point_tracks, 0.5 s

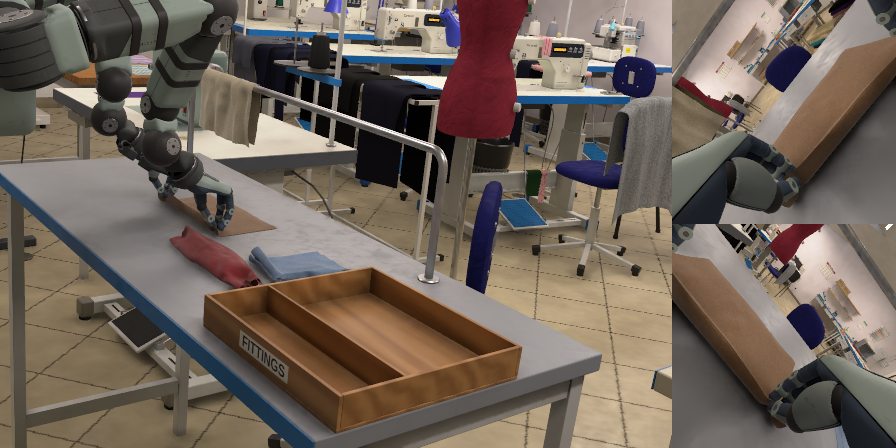R -232 -2 1653, 3 92 38, 80 -25 55, 0, tips 12 37 104, 17 46 106, 3 45 104, -10 40 102. L -353 -64 1803, 3 93 37, -82 24 -52, 0, tips 14 -36 102, 17 -47 105, 4 -46 104, -11 -44 102. Base. Camera 1354, 9 -95 -30
0: (208.0, 162.4, 1.607)
1: (209.0, 223.5, 1.647)
2: (218.1, 220.9, 1.658)
3: (0.012, 0.037, 0.104)
4: (0.017, 0.046, 0.106)
5: (0.003, 0.045, 0.104)
6: (-0.010, 0.040, 0.102)
10: (159.2, 136.6, 1.758)
11: (161.1, 193.3, 1.798)
12: (170.0, 191.1, 1.808)
13: (0.014, -0.036, 0.102)
14: (0.017, -0.047, 0.105)
15: (0.004, -0.046, 0.104)
16: (-0.011, -0.044, 0.102)
base: (0.000, 0.000, 0.000)

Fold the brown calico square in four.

0: (206.2, 165.6, 1.607)
1: (206.6, 226.8, 1.646)
2: (215.9, 224.2, 1.657)
3: (0.014, 0.044, 0.100)
4: (0.017, 0.039, 0.103)
5: (0.003, 0.044, 0.104)
6: (-0.010, 0.041, 0.102)
10: (157.6, 140.0, 1.759)
11: (158.7, 196.7, 1.797)
12: (167.6, 194.7, 1.808)
13: (0.014, -0.040, 0.101)
14: (0.017, -0.044, 0.103)
15: (0.004, -0.045, 0.104)
